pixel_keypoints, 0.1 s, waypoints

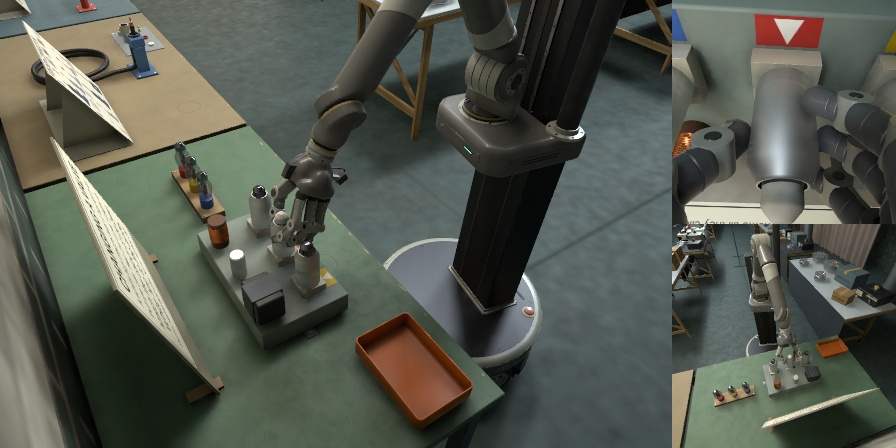R -109 11 1107, -42 82 38, 54 56 -62, 45, tips 0 -35 176, 30 21 178, 0 33 178, -30 20 178. Base. Camera 880, 1 -74 -67

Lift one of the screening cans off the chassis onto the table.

R471432498443494494454514502t500524492i500487496m500487497r500488496 B500500500
